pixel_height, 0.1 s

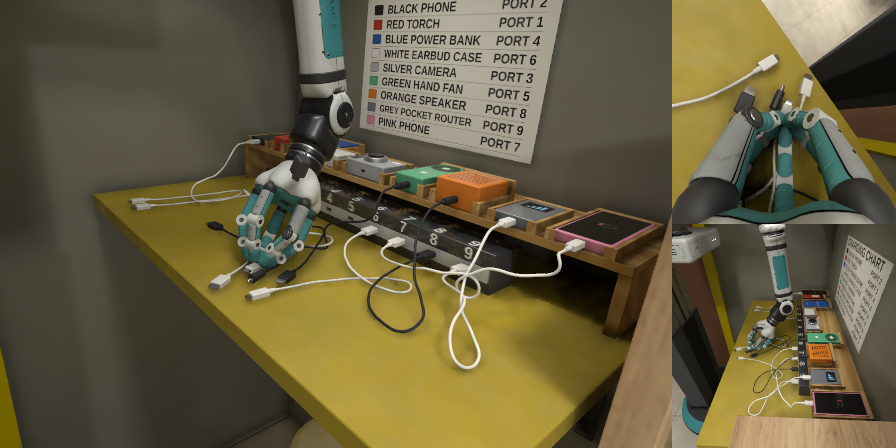R -96 279 623, -34 77 -54, -68 20 70, 8, tips 0 -12 146, 9 -3 144, 8 10 146, -5 9 145, -11 -4 145. Base. Camera 300, 2 34 94, 100 -5 0

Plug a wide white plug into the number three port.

R259255020500500500492t500505497i495501498m495494497r503494497l506502497 B500500500
